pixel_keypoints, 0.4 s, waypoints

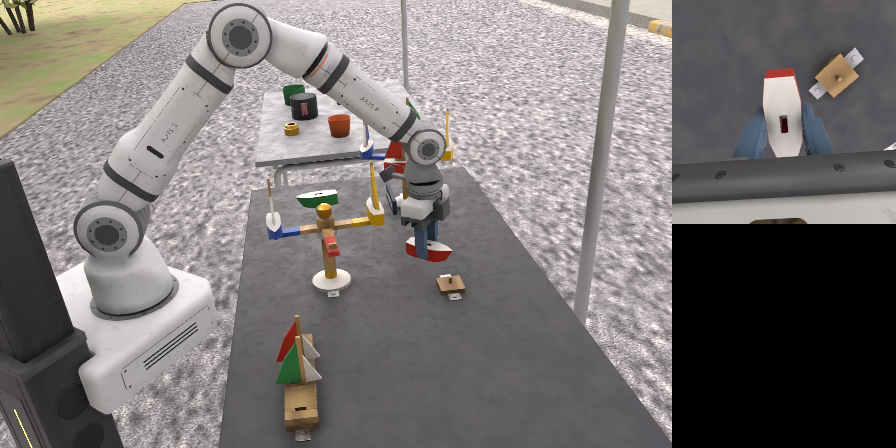R 183 47 1163, 11 88 47, 58 -44 68, 31. Base. Camera 737, -9 -89 -46

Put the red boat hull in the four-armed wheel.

R532430480536517490536509475
